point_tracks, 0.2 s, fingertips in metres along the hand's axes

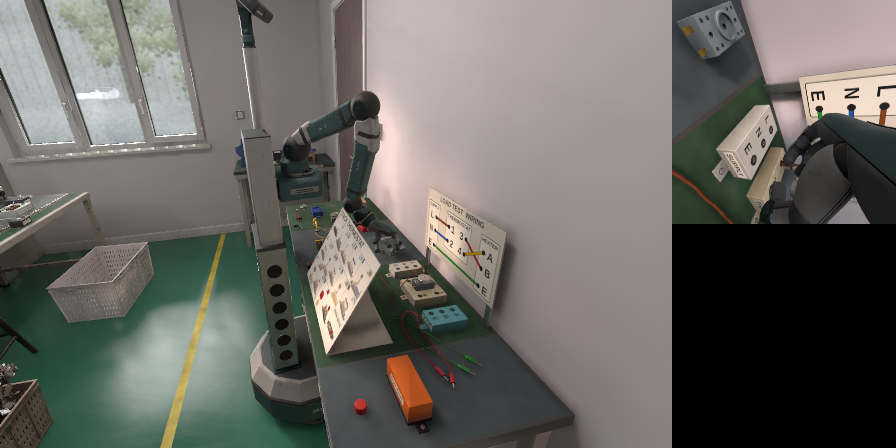R 200 115 1206, 12 97 -23, 99 -10 9, 14, tips 17 27 106, 18 68 108, 6 44 74. Base. Camera 1491, -4 -91 -40
0: (383.2, 222.8, 1.234)
1: (383.6, 253.9, 1.205)
2: (392.3, 253.0, 1.208)
3 thumb: (0.017, 0.027, 0.106)
4 index: (0.018, 0.068, 0.108)
5 middle: (0.006, 0.044, 0.074)
base: (0.000, 0.000, 0.000)

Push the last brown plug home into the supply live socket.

0: (372.8, 225.1, 1.259)
1: (372.2, 255.7, 1.234)
2: (380.9, 254.9, 1.236)
3 thumb: (0.017, 0.026, 0.107)
